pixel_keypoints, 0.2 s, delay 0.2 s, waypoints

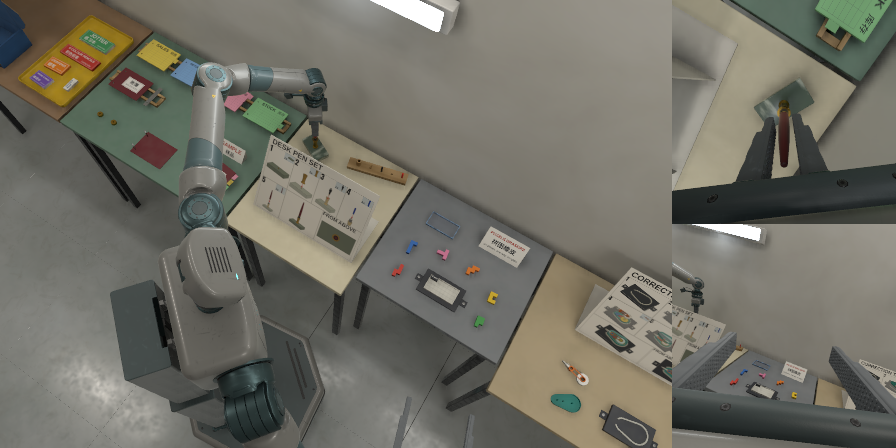R 230 419 1181, 29 -83 47, 96 22 -20, 128. L -77 -344 1925, -2 42 91, -10 -91 41, 24. Base. Camera 1738, 2 -42 -91

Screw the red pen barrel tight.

R590858500569764500635793500 L477327500472354497483361503 B500499500
